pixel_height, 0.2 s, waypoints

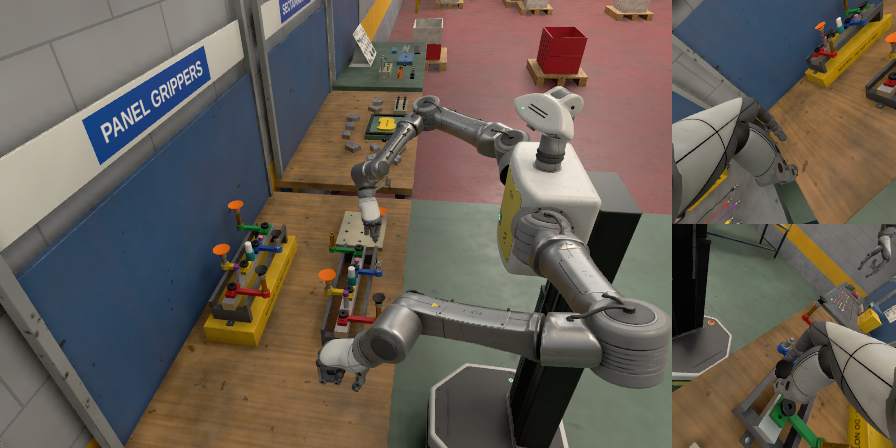R 90 973 1263, 1 100 0, 10 0 -99, 4, tips 16 36 133, 17 62 135, 7 49 68, -11 47 60. L -26 800 556, 0 100 0, 92 0 -38, 26, tips 14 -21 134, 16 -80 136, 7 -47 80, -11 -44 71. Base. Camera 1134, -3 58 81, 100 5 0

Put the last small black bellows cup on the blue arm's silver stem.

R375242176500497501496t502518494i503482492m500500500r500500500 L342379333500500500501t500500500i499500500m500500500r500500500
